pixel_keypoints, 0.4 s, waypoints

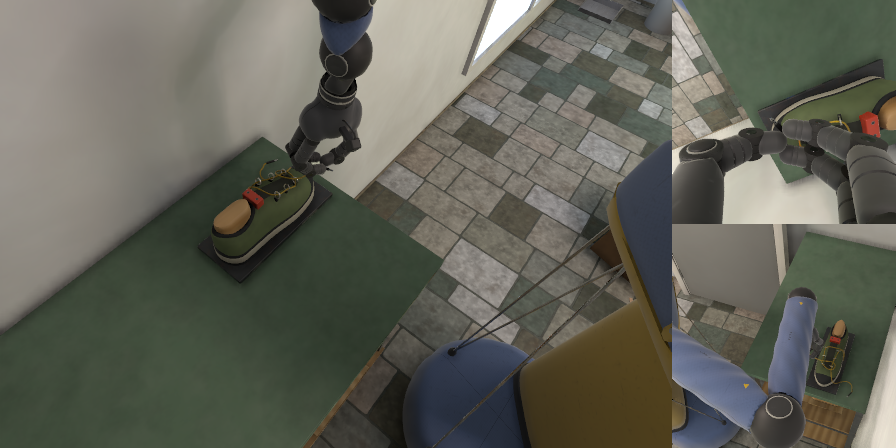R -30 -117 823, -17 50 85, -90 28 -34, 0, tips 0 -9 158, 15 8 159, -15 6 159. Base. Camera 792, 5 -54 -84

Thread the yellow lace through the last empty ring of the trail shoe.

R505395569504451558495455560t500501500i500498499m500499499 B500500500
